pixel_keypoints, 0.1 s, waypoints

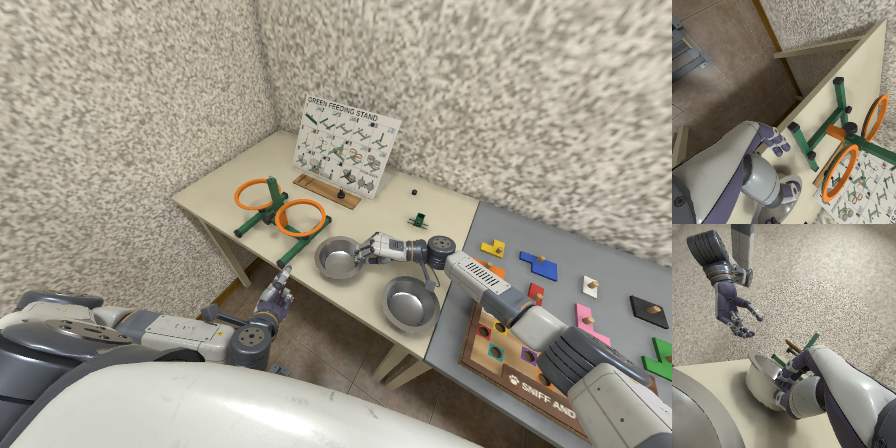R 71 106 693, -67 38 64, -72 -54 -43, 1, tips 15 38 124, 23 54 126, 7 54 125, -10 40 60, -21 39 55. L -135 134 615, 37 -70 60, 40 -47 -79, 46, tips 15 -17 125, 24 -77 126, 7 -77 125, -9 -40 66, -22 -39 60. Base. Head 17 50. Camera 1499, 0 -65 -76

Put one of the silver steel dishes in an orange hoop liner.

R558524470525546471522543476t502516494i498491497m499492496r500500498l501501499 L422637501451569506446578496t500500500i500500500m500499500r500500500l500500499 B500500500 E498500
